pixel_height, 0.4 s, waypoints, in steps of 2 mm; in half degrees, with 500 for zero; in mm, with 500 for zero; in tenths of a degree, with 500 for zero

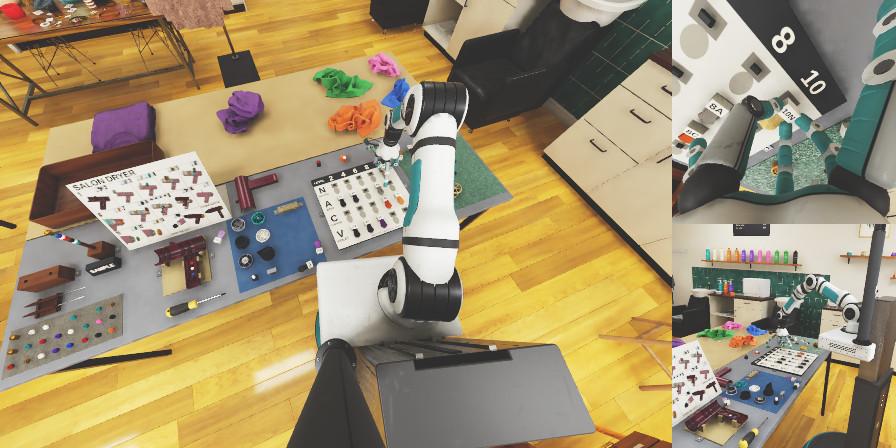R 223 837 695, 0 100 -1, 96 0 28, 23, tips 0 -15 148, 112 -37 129, 12 20 148, -10 17 146, -112 -37 129. Base. Camera 1688, 0 90 43, 100 0 0

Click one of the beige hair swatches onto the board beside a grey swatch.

R382167418501500500485t500526484i500500500m490482490r508482489l500500500
